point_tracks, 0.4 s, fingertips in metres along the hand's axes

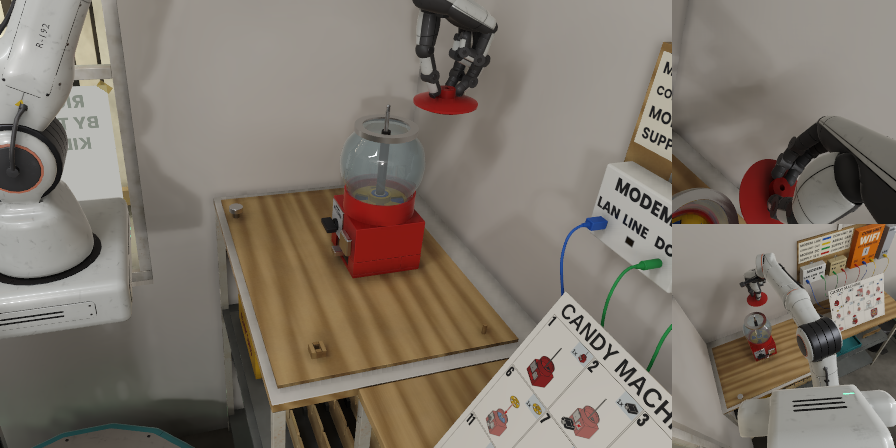R 195 -248 1049, 0 85 53, 90 -23 37, 21, tips 21 46 176, 33 87 177, 8 90 177, -14 61 79, -31 59 72. Base. Camera 701, 5 -86 -51
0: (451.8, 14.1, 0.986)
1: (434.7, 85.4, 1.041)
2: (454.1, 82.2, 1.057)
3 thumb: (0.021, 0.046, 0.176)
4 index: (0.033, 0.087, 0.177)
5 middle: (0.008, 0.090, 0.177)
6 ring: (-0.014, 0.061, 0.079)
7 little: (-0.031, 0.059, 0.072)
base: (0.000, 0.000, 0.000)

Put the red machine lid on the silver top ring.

0: (419.7, 17.9, 0.950)
1: (407.2, 91.0, 1.008)
2: (420.1, 88.8, 1.018)
3 thumb: (0.021, 0.061, 0.172)
4 index: (0.032, 0.079, 0.175)
5 middle: (0.008, 0.081, 0.174)
6 ring: (-0.015, 0.061, 0.079)
7 little: (-0.030, 0.059, 0.073)
